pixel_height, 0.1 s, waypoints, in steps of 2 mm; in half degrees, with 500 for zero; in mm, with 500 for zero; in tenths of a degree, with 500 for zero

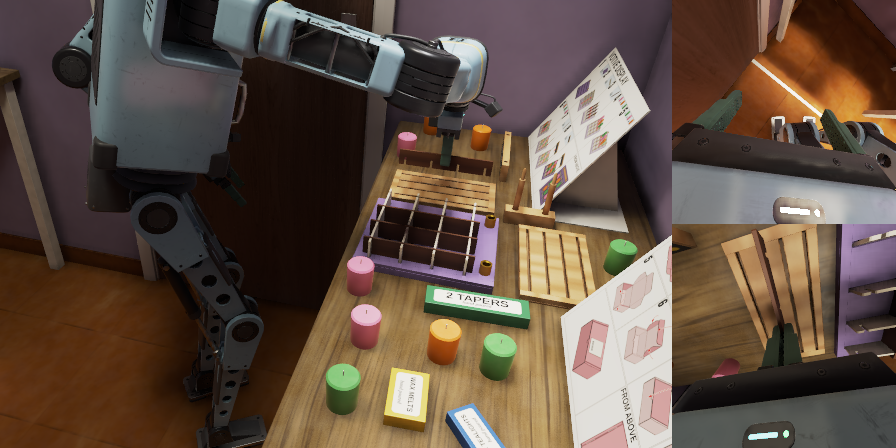R 258 559 1115, 2 100 0, -26 0 -97, 3. L -239 810 1372, 54 84 4, 19 -7 -98, 110. Base. Camera 1447, 2 55 83, 100 -3 0

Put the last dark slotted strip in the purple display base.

R439168451501500501497 L239191319500500500500 B500500500
